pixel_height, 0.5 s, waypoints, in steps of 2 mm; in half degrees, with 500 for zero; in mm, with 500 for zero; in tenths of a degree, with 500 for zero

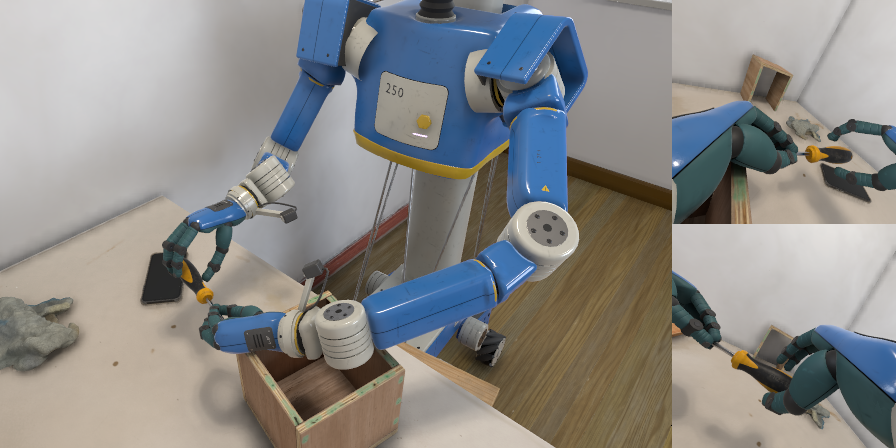R -244 581 652, -33 76 -56, -66 -61 -44, 46, tips 15 16 124, 24 77 125, 6 77 126. L -178 584 558, -52 38 76, 83 2 56, 0, tips 16 -42 124, 23 -50 125, 7 -55 125. Base. Camera 1443, 0 59 81, 100 0 0

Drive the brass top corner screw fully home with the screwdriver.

R191272429467500548499t500500500i500500500m500501500 L221314426505500501501t500495499i500500500m500503499 B500500500
